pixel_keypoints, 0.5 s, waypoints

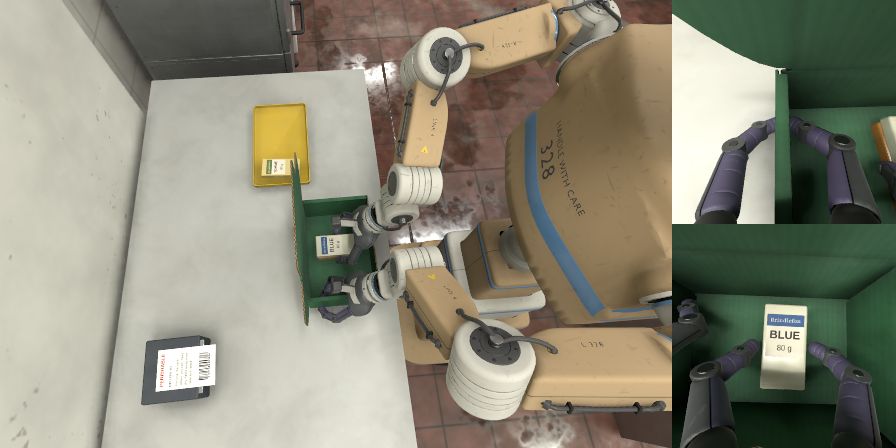R 7 48 878, -47 37 80, -9 -92 38, 58, tips 0 -37 146, 0 37 147. L -29 181 837, -68 35 65, -10 -92 38, 4, tips 0 12 144, 0 -9 146. Base. Camera 867, 1 -38 -93

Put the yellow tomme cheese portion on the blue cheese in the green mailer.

R531474444505533448501481453t500498500i500501500 L524600501486612499487623502t500486493i500520489 B501499500
